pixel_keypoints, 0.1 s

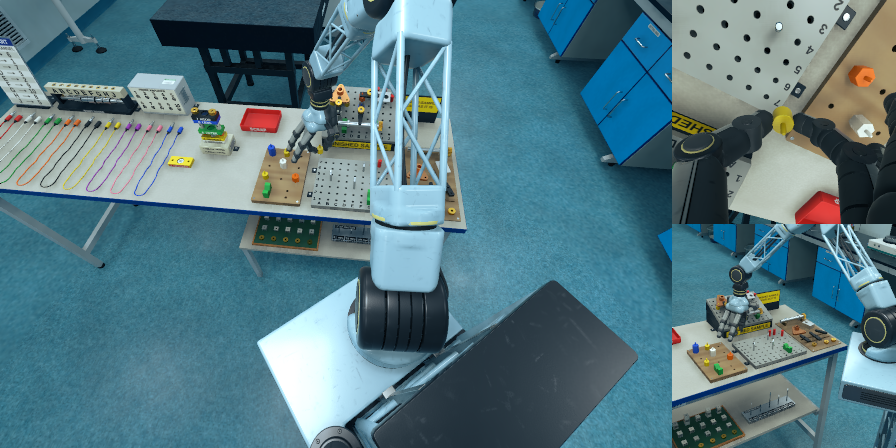R -60 -282 1083, -5 54 84, -93 29 -24, 16, tips 0 -22 175, 30 106 171, 0 17 178, -30 106 171. Camera 875, 0 -53 -85

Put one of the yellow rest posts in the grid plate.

R494348518495387514490388520t500518493i500492504m500473487r500492505
